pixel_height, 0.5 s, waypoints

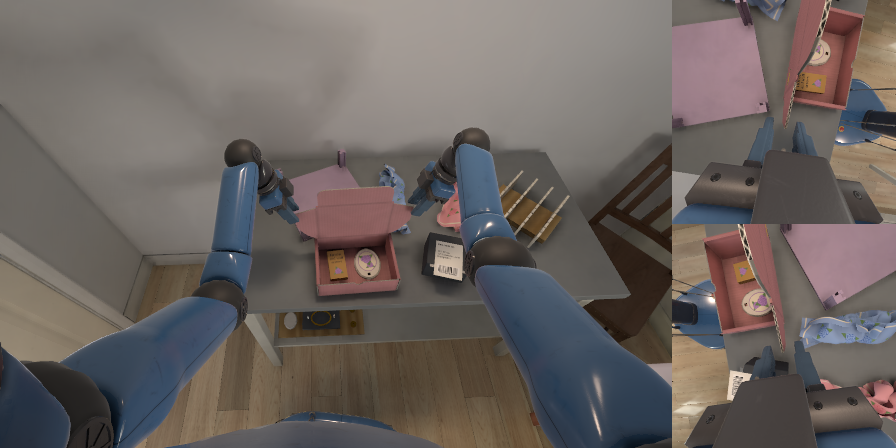R 216 697 558, -37 93 -3, -8 0 100, 30. L -116 697 532, 37 93 3, 8 0 -100, 30. Base. Camera 891, 0 81 58, 100 0 0

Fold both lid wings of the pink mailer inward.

R408208184 L299214184501499499500 B500500500
